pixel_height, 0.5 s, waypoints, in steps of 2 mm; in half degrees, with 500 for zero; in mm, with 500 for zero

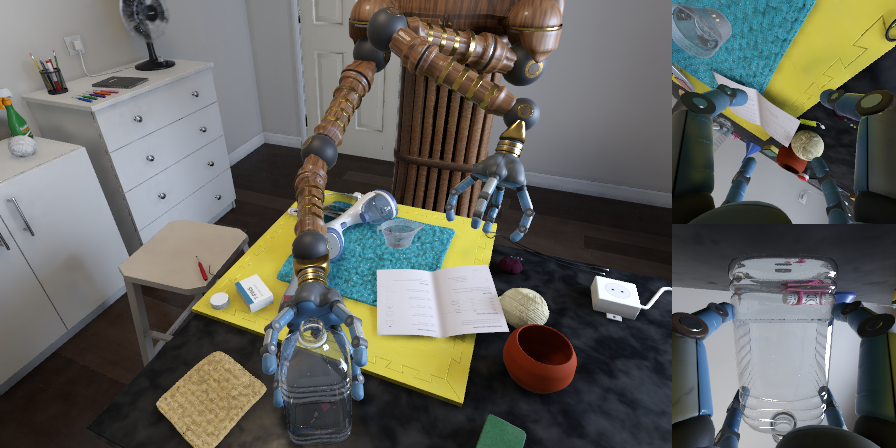R -47 598 415, 7 21 -97, 72 -69 -9, 175, tips 0 -98 179, 97 0 179, 1 97 179, -98 0 179. L 351 582 832, -33 82 -47, 47 58 67, 139, tips 0 79 179, 79 0 179, 0 -79 179, -79 0 179. Camera 1468, -1 57 82, 100 3 0

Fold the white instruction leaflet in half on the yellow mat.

R324303447528474507501t500499500i500501500m500500500r500500500 L481223443500500500499t500500500i500500500m500501500r500500500
